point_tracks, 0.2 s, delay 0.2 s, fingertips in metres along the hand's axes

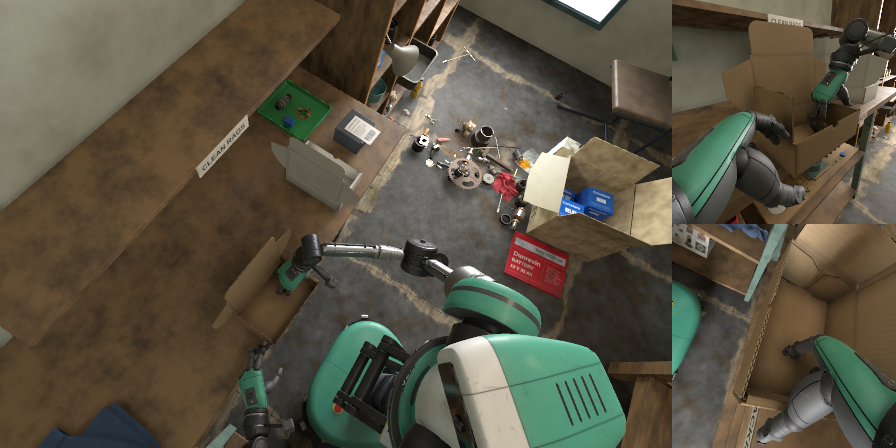R -116 179 1140, 10 17 98, -76 65 -4, 96, tips 15 -12 123, 23 103 125, 6 107 125, -10 40 66, -21 39 59. L -180 380 1007, 25 -29 92, 49 86 14, 66, tips 15 -6 125, 24 -87 125, 6 -88 125, -10 -40 66, -21 -39 60. Base. Camera 1965, 13 -37 -92
0: (290.0, 278.9, 1.022)
1: (312.4, 267.7, 1.142)
2: (284.3, 291.7, 1.138)
3 thumb: (0.015, -0.012, 0.123)
4 index: (0.023, 0.103, 0.125)
5 middle: (0.006, 0.107, 0.125)
6 ring: (-0.010, 0.040, 0.066)
7 little: (-0.021, 0.039, 0.059)
10: (250.5, 390.1, 0.896)
11: (278.6, 371.5, 1.013)
12: (262.7, 346.6, 1.001)
13 thumb: (0.015, -0.006, 0.125)
14 index: (0.024, -0.087, 0.125)
15 middle: (0.006, -0.088, 0.125)
16 ring: (-0.010, -0.040, 0.066)
17 little: (-0.021, -0.039, 0.060)
base: (0.000, 0.000, 0.000)

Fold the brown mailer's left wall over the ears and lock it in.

0: (288.9, 280.1, 1.031)
1: (312.3, 268.3, 1.149)
2: (284.8, 292.2, 1.148)
3 thumb: (0.015, -0.011, 0.123)
4 index: (0.023, 0.105, 0.125)
5 middle: (0.005, 0.121, 0.123)
7 little: (-0.021, 0.040, 0.059)
10: (242.3, 389.4, 0.888)
11: (267.4, 371.0, 1.010)
12: (258.7, 344.3, 0.988)
14 index: (0.026, -0.089, 0.125)
15 middle: (0.006, -0.087, 0.125)
16 ring: (-0.010, -0.041, 0.066)
base: (0.000, 0.000, 0.001)
